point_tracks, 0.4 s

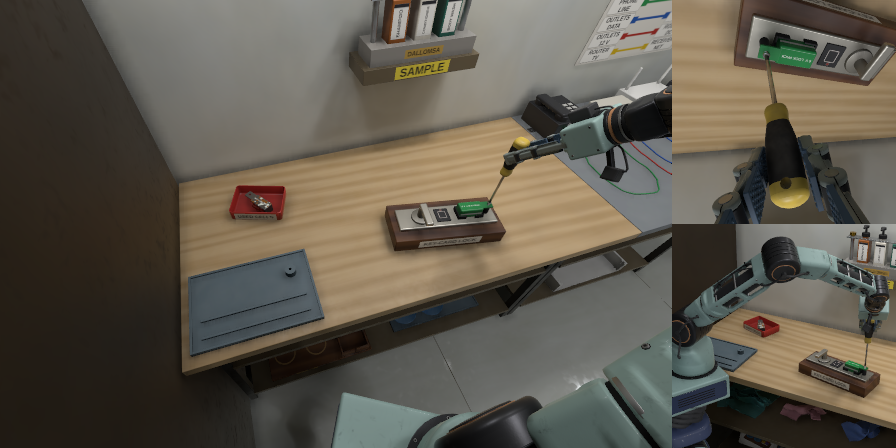R 413 -158 734, -37 5 93, -81 47 -35, 32. Base. Head 12 51. Camera 735, 0 -63 -78
0: (575.6, 136.6, 0.623)
1: (526.2, 148.0, 0.744)
2: (512.0, 157.1, 0.725)
base: (0.000, 0.000, 0.000)
head: (0.210, 0.891)

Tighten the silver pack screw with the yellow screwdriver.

0: (559.9, 116.1, 0.631)
1: (520.3, 151.2, 0.743)
2: (515.0, 154.8, 0.736)
head: (0.208, 0.890)
